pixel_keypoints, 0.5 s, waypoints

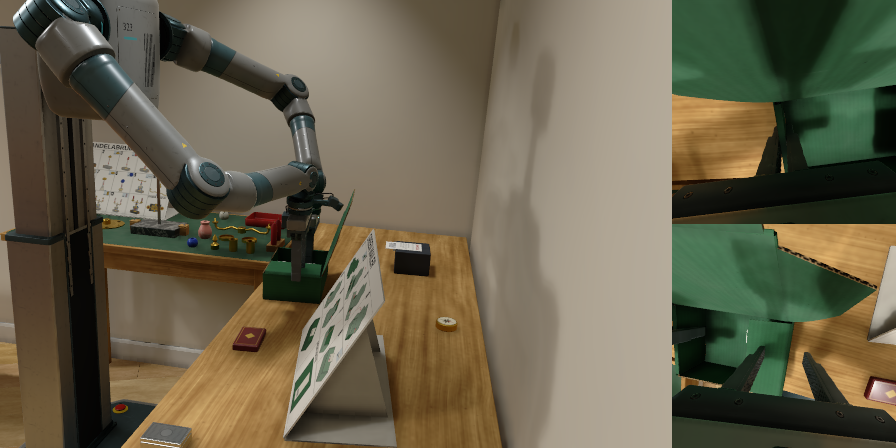R -100 122 1523, -5 93 37, -9 37 -93, 70. L -86 124 1759, -6 96 26, -8 26 -96, 9. Base. Camera 610, 6 -96 -26

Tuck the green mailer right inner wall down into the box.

R464511520464570502460581519 L473505501471563504472559498 B500500500
